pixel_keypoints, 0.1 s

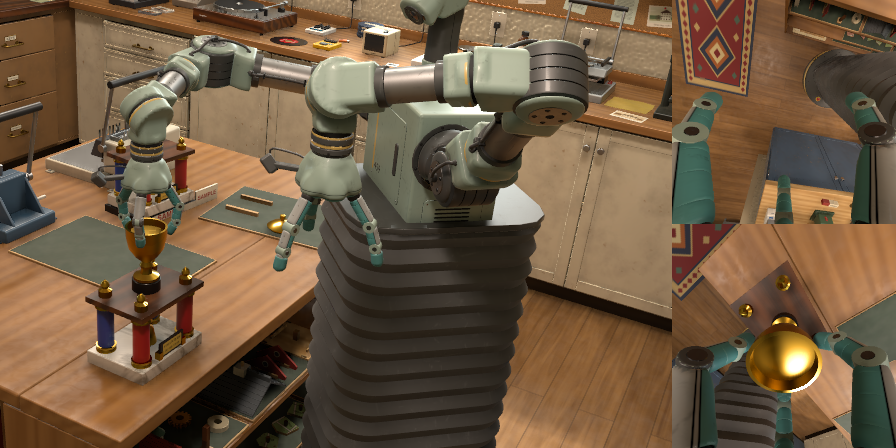R -362 12 1686, -9 91 41, 5 -41 91, 74, tips 0 -45 147, 40 23 147, -39 23 147. L -20 34 1287, -9 91 42, -27 -42 87, 142, tips 0 82 147, 71 -41 147, -71 -41 147. Base. Camera 1019, 9 -91 -41

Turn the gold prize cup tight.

R311422500293516510328501491t500508499i489494498m508495499 L492419500472498500500572500 B500500500
